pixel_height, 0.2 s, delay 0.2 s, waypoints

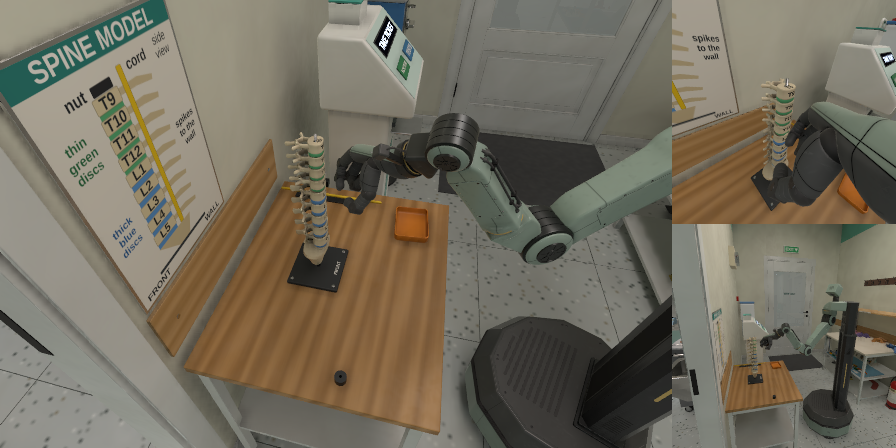R 10 498 573, -49 86 -12, -30 -4 95, 19, tips 22 30 129, 23 83 130, 8 52 89, -14 48 80. Base. Camera 825, -1 71 71, 100 1 0

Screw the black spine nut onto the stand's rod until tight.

R342241254507454484499t500500500i500501500m500500500r500500500
